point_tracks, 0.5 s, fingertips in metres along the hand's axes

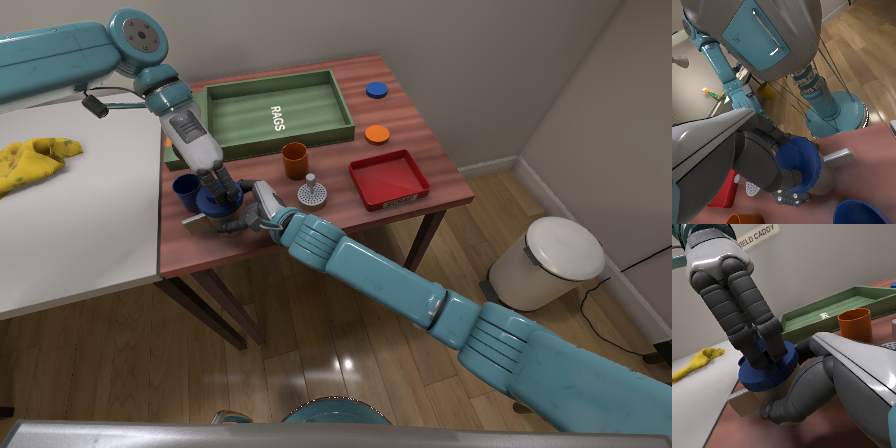R -205 -26 578, -90 21 38, 4 -84 55, 62, tips 16 8 124, 21 85 125, 4 86 125. L -206 -59 526, -1 54 84, -70 -60 38, 34, tips 14 -22 124, 22 -71 125, 4 -71 125. Camera 513, 0 -55 -84
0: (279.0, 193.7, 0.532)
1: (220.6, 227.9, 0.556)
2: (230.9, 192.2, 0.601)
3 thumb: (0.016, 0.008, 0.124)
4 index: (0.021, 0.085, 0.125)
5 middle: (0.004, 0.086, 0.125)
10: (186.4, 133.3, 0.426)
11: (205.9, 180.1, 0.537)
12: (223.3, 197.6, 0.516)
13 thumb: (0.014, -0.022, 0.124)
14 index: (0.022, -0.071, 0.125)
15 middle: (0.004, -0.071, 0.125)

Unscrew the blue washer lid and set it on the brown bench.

0: (279.3, 193.8, 0.532)
1: (221.8, 224.3, 0.560)
2: (230.3, 195.2, 0.597)
3 thumb: (0.018, 0.043, 0.117)
4 index: (0.020, 0.063, 0.122)
5 middle: (0.004, 0.073, 0.124)
10: (186.6, 132.9, 0.425)
11: (203.1, 190.5, 0.523)
12: (226.4, 186.6, 0.528)
13 thumb: (0.017, -0.041, 0.119)
14 index: (0.020, -0.057, 0.122)
15 middle: (0.004, -0.064, 0.123)
